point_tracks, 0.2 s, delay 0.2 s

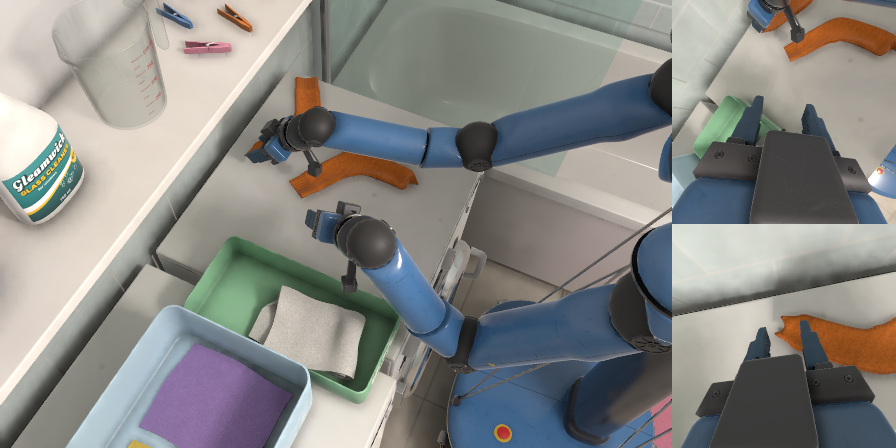R -171 -170 1399, -60 9 79, 46 -77 44, 44. L -16 -5 1145, -31 -16 94, 93 17 33, 56. Base. Camera 1995, 0 -53 -85
0: (287.8, 136.6, 1.303)
1: (251.6, 157.7, 1.385)
2: (266.1, 137.5, 1.413)
10: (347.8, 231.1, 1.032)
11: (345.3, 223.5, 1.157)
12: (307.1, 216.6, 1.132)
base: (0.000, 0.000, 0.000)

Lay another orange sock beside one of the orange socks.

0: (281.6, 142.4, 1.333)
1: (246.5, 162.8, 1.414)
2: (260.9, 142.8, 1.442)
10: (347.7, 231.1, 1.033)
11: (345.2, 223.5, 1.158)
12: (307.0, 216.6, 1.132)
